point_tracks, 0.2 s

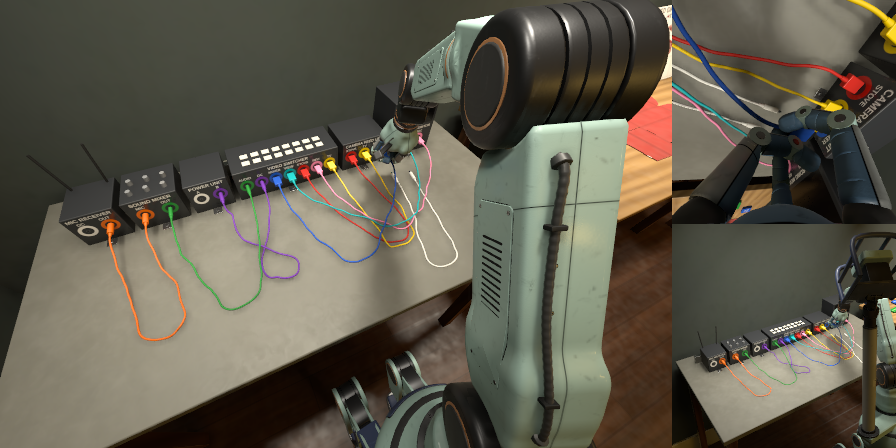R 150 -176 764, -7 38 92, -32 -88 34, 14, tips 0 28 102, 8 -2 129, -8 -1 130. Base. Camera 589, 0 -61 -79
0: (400.5, 131.3, 0.653)
1: (390.5, 165.5, 0.758)
2: (385.9, 155.9, 0.770)
3: (0.000, 0.028, 0.102)
4: (0.008, -0.002, 0.129)
5: (-0.008, -0.001, 0.130)
base: (0.000, 0.000, 0.000)

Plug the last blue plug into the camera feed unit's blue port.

0: (403.6, 131.3, 0.685)
1: (393.4, 163.5, 0.790)
2: (388.9, 155.2, 0.800)
4: (-0.006, -0.002, 0.120)
5: (0.005, -0.002, 0.121)
